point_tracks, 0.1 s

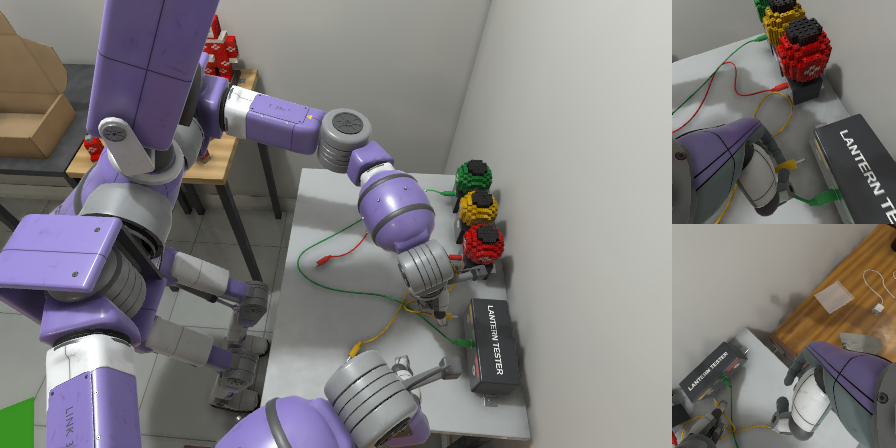R 105 226 600, 16 -19 97, 26 95 15, 9, tips 18 29 106, 18 64 107, 7 43 74, -10 40 66. L 207 189 822, 27 87 40, -1 42 -91, 0, tips 18 -36 106, 18 -57 108, 7 -45 63, -10 -43 55. Base. Camera 823, -2 -58 -81
0: (408.7, 437.5, 0.484)
1: (405.2, 370.6, 0.598)
2: (410.0, 388.9, 0.602)
3: (0.018, 0.029, 0.106)
4: (0.018, 0.064, 0.107)
5: (0.007, 0.043, 0.074)
6: (-0.010, 0.040, 0.066)
10: (428.5, 268.2, 0.773)
11: (440.7, 321.9, 0.813)
12: (438.4, 315.5, 0.831)
13: (0.018, -0.036, 0.106)
14: (0.018, -0.057, 0.108)
15: (0.007, -0.045, 0.063)
16: (-0.010, -0.043, 0.055)
base: (0.000, 0.000, 0.000)

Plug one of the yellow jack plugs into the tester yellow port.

0: (408.7, 437.5, 0.484)
1: (405.1, 370.5, 0.598)
2: (409.9, 389.0, 0.602)
10: (431.8, 270.4, 0.780)
11: (444.2, 323.3, 0.819)
12: (441.8, 317.0, 0.837)
13: (0.019, -0.045, 0.101)
14: (0.020, -0.047, 0.102)
15: (0.007, -0.044, 0.063)
16: (-0.010, -0.043, 0.056)
